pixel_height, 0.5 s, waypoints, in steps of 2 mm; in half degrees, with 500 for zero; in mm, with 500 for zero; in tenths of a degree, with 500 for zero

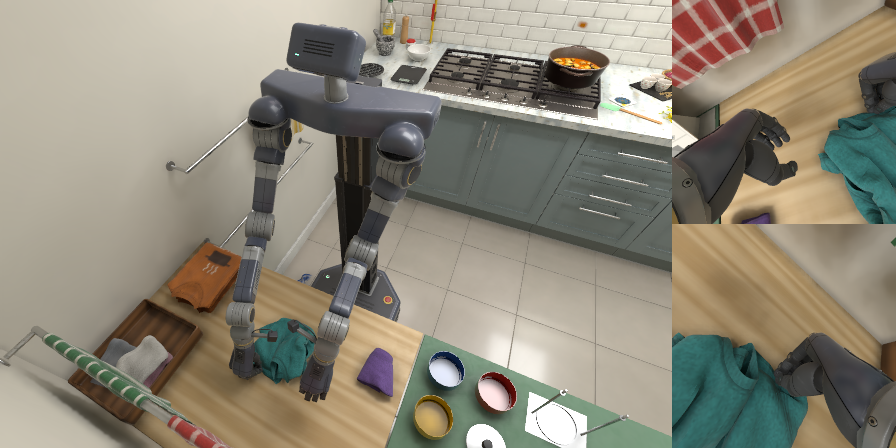R -312 1102 371, 15 97 17, -30 21 -93, 0, tips 14 43 124, 21 49 125, 2 51 126, -13 47 121, -28 49 109. L -128 1015 311, -9 97 22, 39 -17 91, 31, tips 15 -24 125, 21 -70 125, 4 -70 125, -13 -70 122, -27 -72 109. Base. Camera 1899, -4 75 66, 100 6 0

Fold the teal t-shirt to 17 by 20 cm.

R256366402500500500500t505528486i498484493m502490495r500500500l500500500 L311378442500500500501t500500500m500499500r500500500
